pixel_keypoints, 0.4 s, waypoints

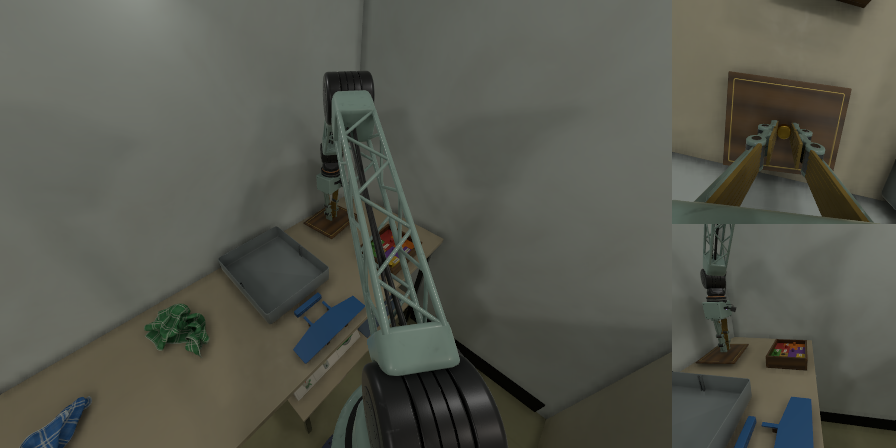R -23 -51 1342, 0 76 65, -62 51 -60, 24. Base. Camera 1662, 0 -76 -65

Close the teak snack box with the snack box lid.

R499442455500471452498474463 B500500500
